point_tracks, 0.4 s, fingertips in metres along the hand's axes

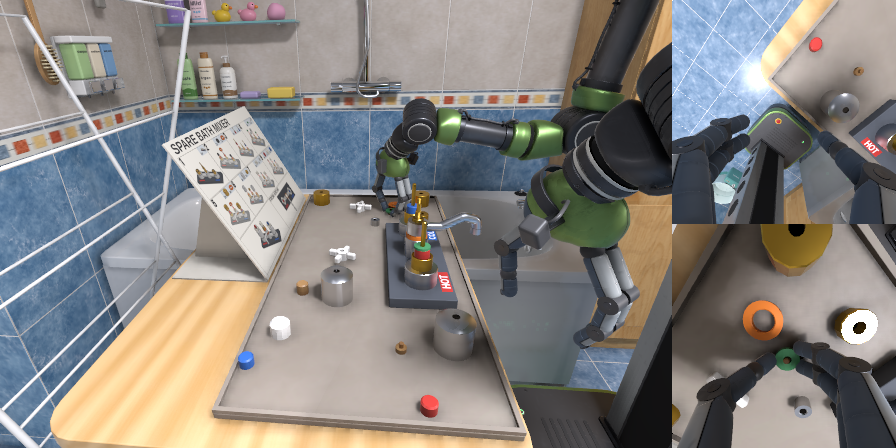R 139 -42 963, 2 90 44, 67 31 -68, 19, tips 0 -17 145, 12 19 147, -12 19 146. L 230 89 412, 2 90 43, -53 -36 77, 74, tips 0 46 145, 12 -45 146, -12 -45 147. Base. Camera 406, -3 -90 -43
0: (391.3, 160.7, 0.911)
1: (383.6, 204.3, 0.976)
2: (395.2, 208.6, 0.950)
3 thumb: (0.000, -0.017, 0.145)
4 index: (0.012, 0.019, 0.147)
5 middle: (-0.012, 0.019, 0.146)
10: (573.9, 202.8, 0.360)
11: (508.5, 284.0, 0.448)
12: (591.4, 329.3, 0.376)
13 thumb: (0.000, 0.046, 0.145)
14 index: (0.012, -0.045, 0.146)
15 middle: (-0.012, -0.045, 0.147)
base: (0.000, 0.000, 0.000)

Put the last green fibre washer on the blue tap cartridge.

0: (393.6, 140.3, 0.878)
1: (387.7, 187.7, 0.938)
2: (395.3, 190.0, 0.922)
3 thumb: (0.000, -0.010, 0.143)
4 index: (0.012, 0.013, 0.145)
5 middle: (-0.012, 0.014, 0.145)
10: (573.6, 202.5, 0.360)
11: (508.2, 283.7, 0.448)
12: (591.1, 329.1, 0.376)
15 middle: (-0.012, -0.046, 0.146)
